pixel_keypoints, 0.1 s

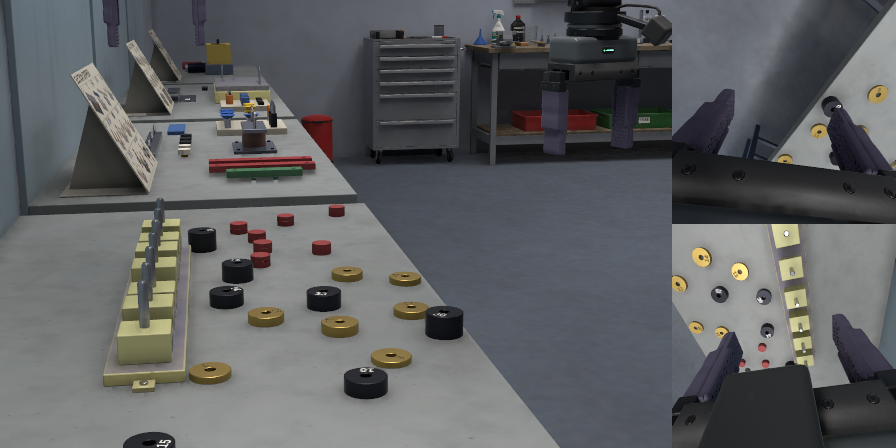R -222 -232 1207, 1 97 22, -99 4 -13, 94. L 303 -100 1168, 1 98 22, -89 11 -45, 94. Base. Camera 415, -1 -97 -22

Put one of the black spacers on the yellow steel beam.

R316105500 L755223500 B501501492
